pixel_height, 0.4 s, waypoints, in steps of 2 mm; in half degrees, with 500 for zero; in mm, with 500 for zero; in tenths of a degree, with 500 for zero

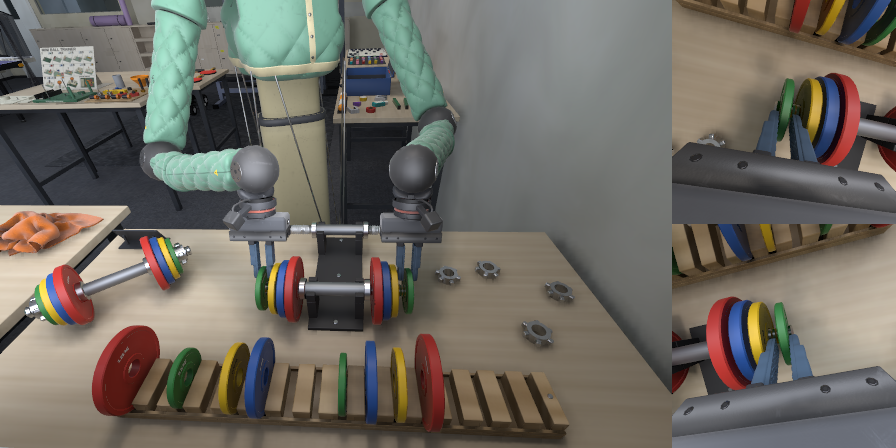R -164 455 459, -2 94 -34, -100 0 5, 16. L 128 456 443, -2 94 -34, -100 0 5, 16. Base. Camera 1365, -2 59 80, 100 3 0

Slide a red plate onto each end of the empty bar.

R258264470500500500499 L409266469
